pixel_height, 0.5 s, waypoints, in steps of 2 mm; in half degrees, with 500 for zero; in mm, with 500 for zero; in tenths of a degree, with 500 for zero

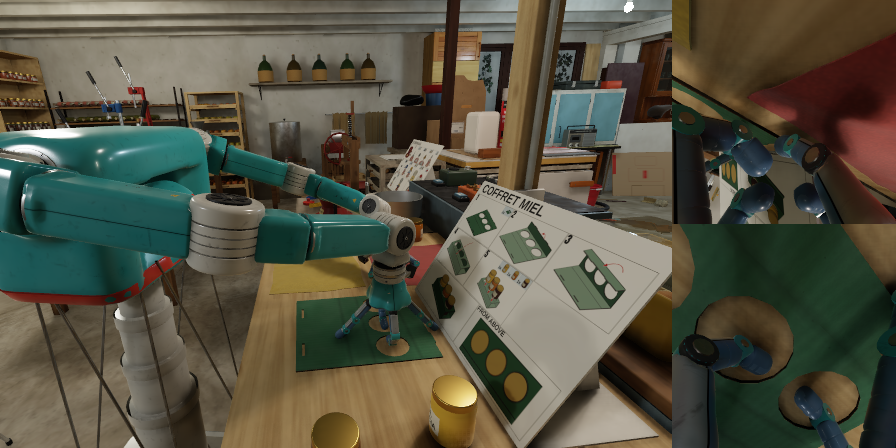R 88 420 572, -1 100 -1, 10 -1 -99, 28, tips 0 -20 111, 95 0 110, 0 21 111, -95 0 110. L 141 406 748, 20 72 -66, 4 67 74, 5, tips 0 0 123, 19 0 91, 0 -19 91, -19 0 91. Base. Camera 1219, -1 31 95, 100 3 0

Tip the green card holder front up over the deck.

R386335399500500500486t500507501i502500498m500492501r498500498 L398284407500501500499t500500500i500500500m500500500r500500500 B500500500
